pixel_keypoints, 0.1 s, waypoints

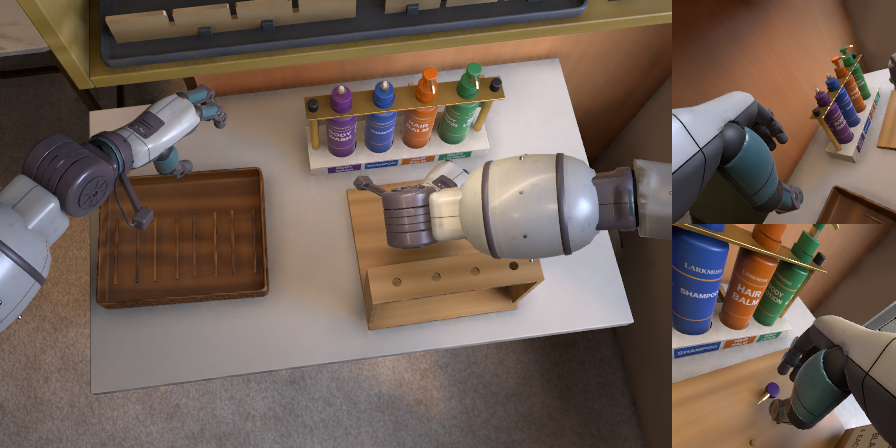R 179 -35 1197, 2 31 95, 69 -69 21, 38, tips 21 29 153, 30 87 155, 6 87 155. L -217 -130 1031, 18 8 98, -54 84 4, 67, tips 22 -14 153, 30 -102 155, 6 -102 154. Base. Camera 1195, 0 -34 -94

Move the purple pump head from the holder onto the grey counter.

R605435513587483512604457511t501508499i500494499m500497499 L330352500349412500378343500t500500500i500499500m500500500 B500500500
